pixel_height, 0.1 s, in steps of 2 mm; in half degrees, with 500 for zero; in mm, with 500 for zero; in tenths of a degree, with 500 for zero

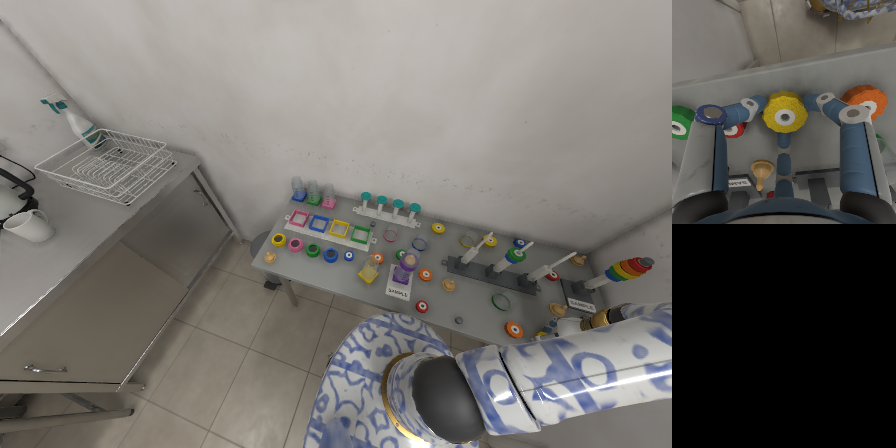R 655 772 120, 0 100 0, -53 0 85, 48, tips 0 -31 147, 28 16 147, -29 17 147. Base. Camera 1592, 0 80 59, 100 0 0

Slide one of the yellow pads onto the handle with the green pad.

R547340410500500500484t500509497i488493496m512493496 B500500500
